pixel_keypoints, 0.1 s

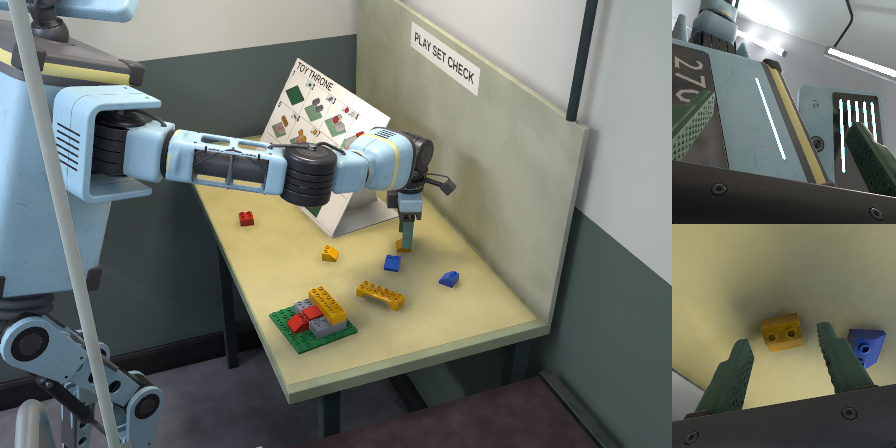R 153 24 1721, -2 84 54, 3 54 -84, 54. L -526 -234 1743, 58 -16 -80, 12 -95 28, 110. Base. Camera 987, 0 -84 -54

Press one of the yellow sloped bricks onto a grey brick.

R571451503566507503570535503 L248363500
